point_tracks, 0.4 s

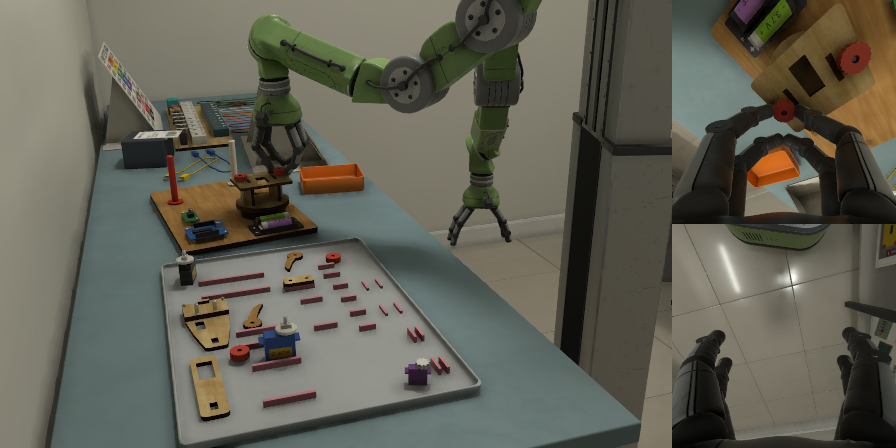R 386 35 1858, 3 93 36, -100 5 -5, 126, tips 18 -74 147, 18 74 147, -18 74 147, -18 -74 147. L -109 -121 1407, 6 89 44, -95 -9 30, 19, tips 19 17 147, 18 -18 146, -18 -7 143, -18 7 143. Base. Camera 1314, -3 -93 -36
0: (480.0, 193.7, 1.815)
1: (504.9, 234.5, 1.861)
2: (451.3, 237.5, 1.854)
3: (0.018, -0.074, 0.147)
4: (0.018, 0.074, 0.147)
5: (-0.018, 0.074, 0.147)
6: (-0.018, -0.074, 0.147)
10: (276.1, 106.5, 1.354)
11: (273.0, 162.9, 1.413)
12: (290.6, 164.1, 1.401)
13: (0.019, 0.017, 0.147)
14: (0.018, -0.018, 0.146)
15: (-0.018, -0.007, 0.143)
16: (-0.018, 0.007, 0.143)
base: (0.000, 0.000, 0.000)

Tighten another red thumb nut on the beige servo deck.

0: (480.1, 193.7, 1.815)
1: (504.9, 234.5, 1.861)
2: (451.4, 237.5, 1.854)
10: (278.1, 107.1, 1.350)
11: (285.8, 163.6, 1.407)
12: (288.7, 166.6, 1.386)
13: (0.018, 0.007, 0.143)
14: (0.019, -0.006, 0.142)
15: (-0.018, -0.006, 0.143)
16: (-0.018, 0.006, 0.143)
